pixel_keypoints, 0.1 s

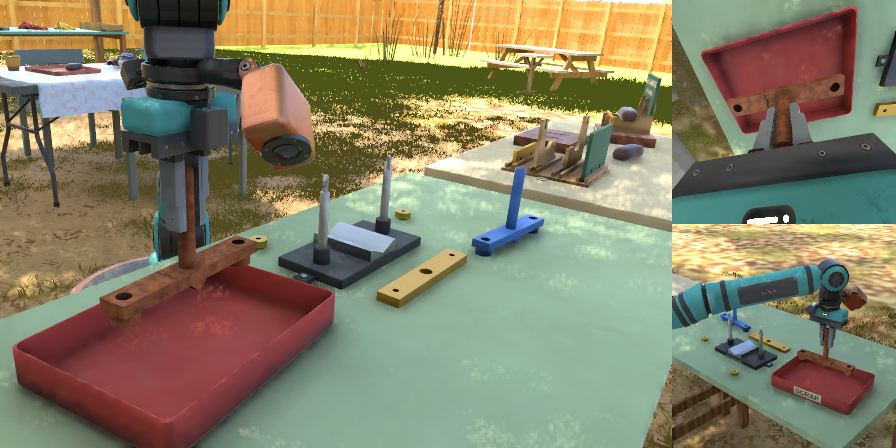R -154 -9 600, -5 94 34, 49 -28 83, 18. Base. Camera 372, 6 -94 -35

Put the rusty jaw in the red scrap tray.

R346314503343493515357486491 B500500500
